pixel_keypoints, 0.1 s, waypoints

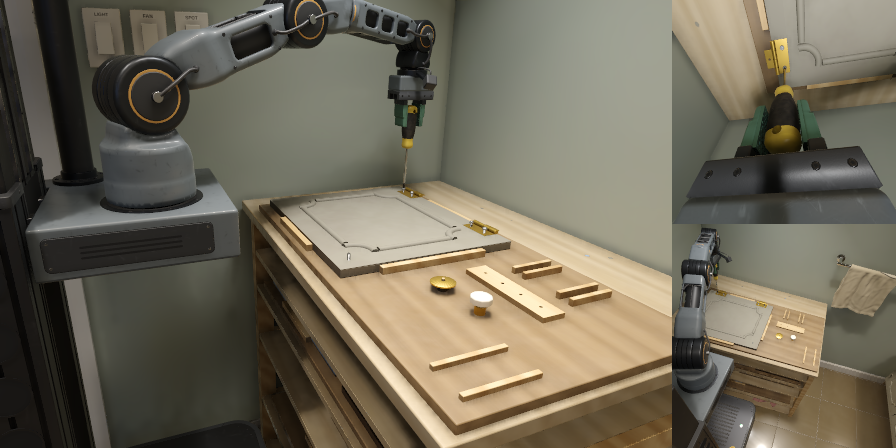R 174 -247 1164, -2 95 33, -90 12 -41, 33. Base. Camera 362, 1 -94 -33

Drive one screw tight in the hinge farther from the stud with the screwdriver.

R575267501575345491567345510 B500500500
